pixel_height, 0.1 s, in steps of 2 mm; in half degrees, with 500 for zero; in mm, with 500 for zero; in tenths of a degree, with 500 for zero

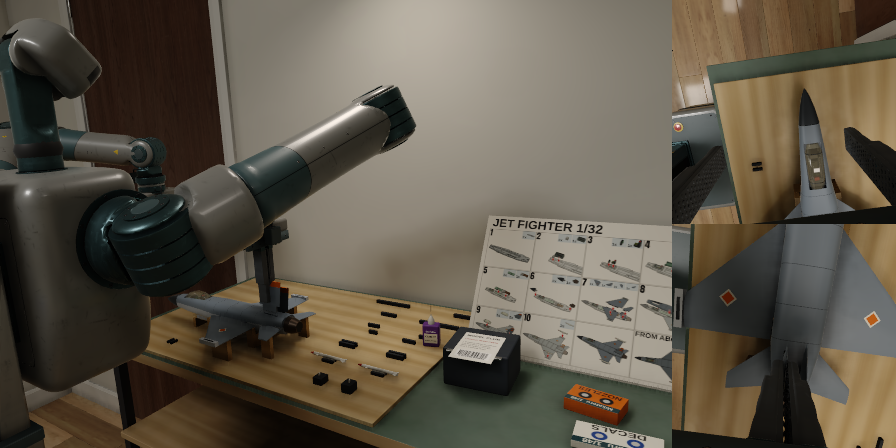R -177 388 1136, 0 100 -1, 57 0 82, 3. L -458 325 1297, 0 100 0, 57 0 82, 128. Base. Camera 1315, -1 20 98, 100 6 0

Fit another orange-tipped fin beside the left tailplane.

R266296462498500497501 L160256495 B500500500
